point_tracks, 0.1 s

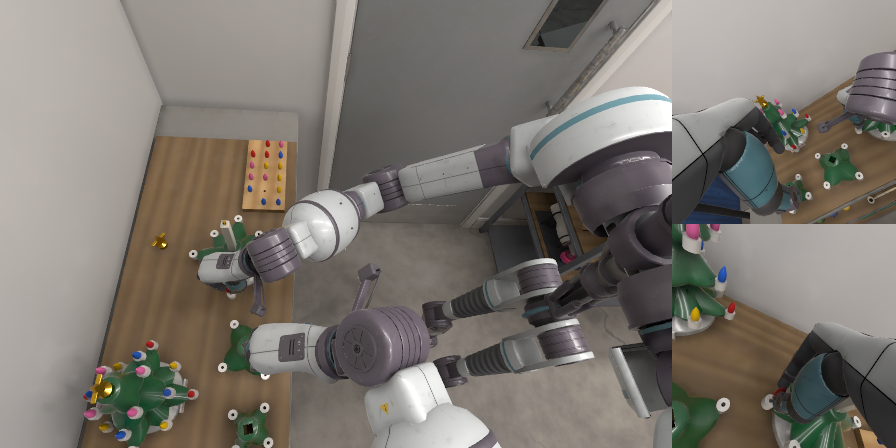R -256 148 891, -11 45 88, -97 -25 1, 0, tips 22 44 153, 24 72 155, 9 56 78. L -86 216 624, -10 46 88, 99 2 11, 35, tips 22 -20 153, 22 -96 154, 8 -55 93. Base. Camera 995, 10 -45 -88
0: (217.9, 267.9, 0.785)
1: (230.5, 286.7, 0.891)
2: (222.3, 284.6, 0.891)
3: (0.022, 0.044, 0.153)
4: (0.024, 0.072, 0.155)
5: (0.009, 0.056, 0.078)
10: (281.6, 340.6, 0.518)
11: (300.0, 353.7, 0.627)
12: (266.2, 354.3, 0.621)
13: (0.022, -0.020, 0.153)
14: (0.022, -0.096, 0.154)
15: (0.008, -0.055, 0.093)
base: (0.000, 0.000, 0.000)

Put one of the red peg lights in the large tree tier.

0: (218.5, 268.8, 0.789)
1: (231.0, 287.5, 0.895)
2: (222.8, 285.4, 0.895)
3: (0.023, 0.055, 0.150)
4: (0.026, 0.060, 0.151)
10: (281.6, 340.5, 0.518)
11: (300.0, 353.6, 0.627)
12: (266.1, 354.2, 0.621)
13: (0.021, -0.019, 0.153)
